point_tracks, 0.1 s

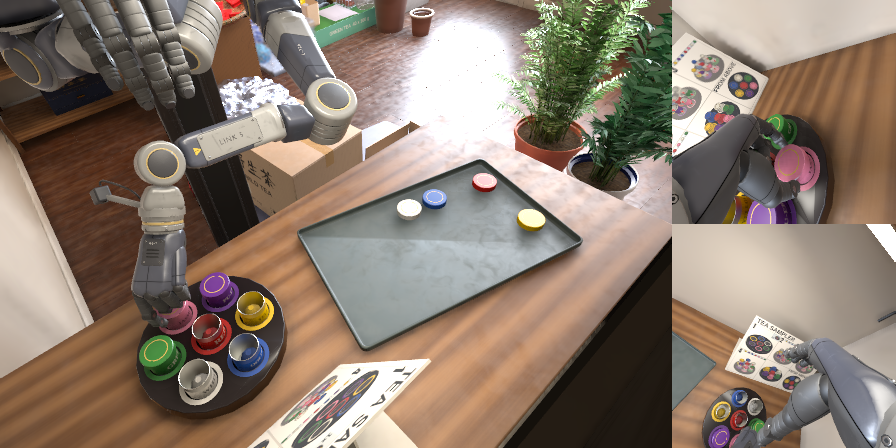R -162 -151 372, 7 68 73, 49 61 -62, 96, tips 15 -12 123, 21 106 124, 4 106 125, -13 107 122, -28 104 102. L -275 136 667, 7 71 70, 9 -71 70, 29, tips 13 -16 124, 19 -76 126, 6 -45 62, -11 -43 56, -22 -42 51. Base. Camera 624, -8 -68 -73
0: (95.2, -104.2, 0.284)
1: (148.2, 40.5, 0.408)
2: (176.2, 85.2, 0.336)
3: (0.015, -0.012, 0.123)
4: (0.021, 0.106, 0.124)
5: (0.004, 0.106, 0.125)
6: (-0.013, 0.107, 0.122)
7: (-0.028, 0.104, 0.102)
10: (140.3, 258.0, 0.583)
11: (175.7, 292.3, 0.684)
12: (164.4, 317.4, 0.650)
13: (0.013, -0.016, 0.124)
14: (0.019, -0.076, 0.126)
15: (0.006, -0.045, 0.062)
16: (-0.011, -0.043, 0.056)
17: (-0.022, -0.042, 0.051)
base: (0.000, 0.000, 0.000)

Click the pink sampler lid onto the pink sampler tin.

0: (94.2, -103.3, 0.284)
1: (147.7, 41.3, 0.407)
2: (175.6, 86.3, 0.335)
10: (142.5, 262.0, 0.589)
11: (176.1, 298.4, 0.686)
12: (168.4, 315.9, 0.662)
13: (0.021, -0.052, 0.114)
14: (0.020, -0.040, 0.113)
15: (0.006, -0.045, 0.063)
